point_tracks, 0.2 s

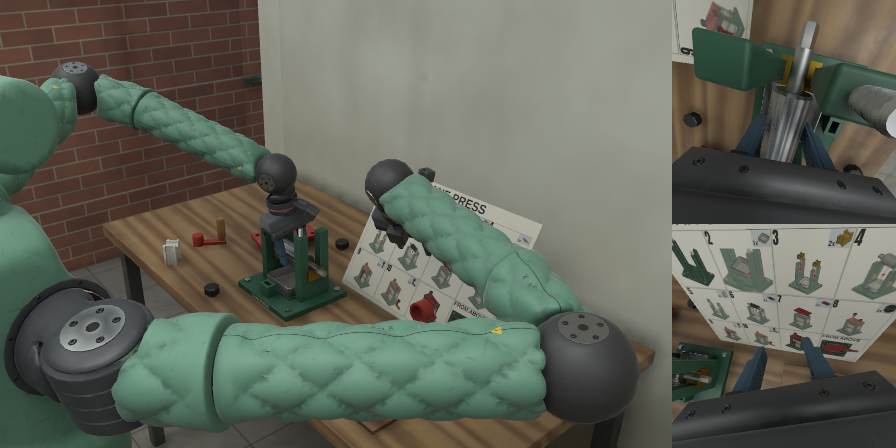R 156 42 1276, 30 53 79, 86 22 -47, 50. L -96 70 1480, 15 85 51, -77 43 -48, 47. Base. Camera 784, 0 -91 -42
0: (400.7, 211.4, 1.181)
1: (398.1, 240.4, 1.292)
2: (430.3, 248.7, 1.259)
10: (283.2, 208.4, 1.419)
11: (281.3, 260.0, 1.464)
12: (304.7, 246.9, 1.496)
base: (0.000, 0.000, 0.000)

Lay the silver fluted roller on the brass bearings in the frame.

0: (400.7, 211.5, 1.181)
1: (398.3, 240.4, 1.292)
2: (430.4, 248.7, 1.259)
10: (283.3, 208.6, 1.419)
11: (279.5, 261.3, 1.461)
12: (306.7, 245.9, 1.499)
